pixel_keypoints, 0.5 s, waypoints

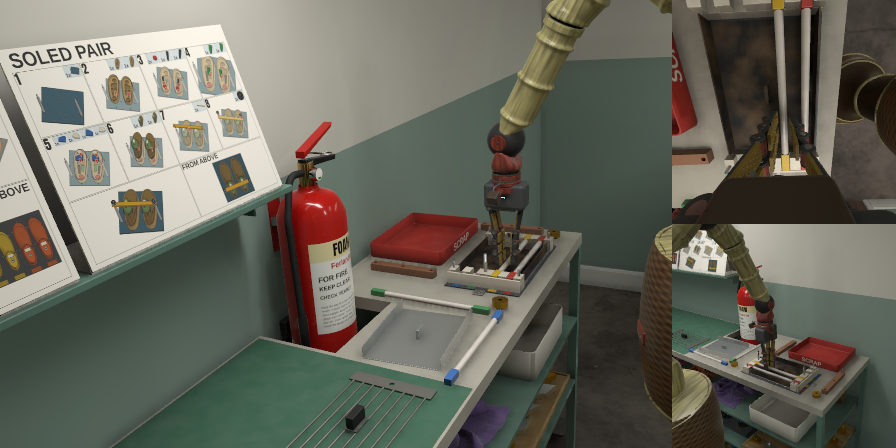R 403 74 1530, 9 94 32, 85 9 -52, 18. Base. Camera 645, -9 -94 -32

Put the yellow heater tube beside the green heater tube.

R668476502663548500674550504 B500500500
